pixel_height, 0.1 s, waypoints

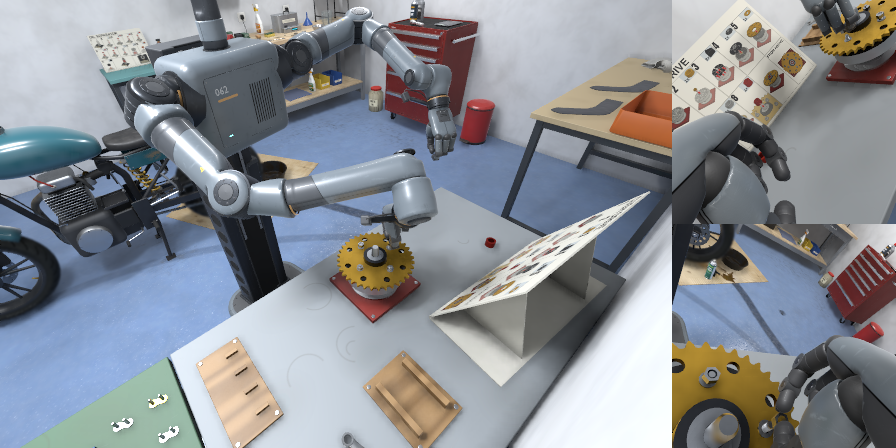R 104 543 555, -1 100 0, 0 0 100, 1, tips 17 33 108, 25 56 109, 6 45 66, -13 42 59. L 271 487 855, -1 100 0, -18 0 98, 8, tips 17 -29 108, 25 -63 109, 6 -44 75, -13 -40 67. Base. Camera 668, -4 66 75, 100 6 0

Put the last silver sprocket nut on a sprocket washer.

R390240121500500500499t501503499i500497498m500499502r500500502 L433155181500500499501t500500500i499500500m500500500r500500500 B500500500
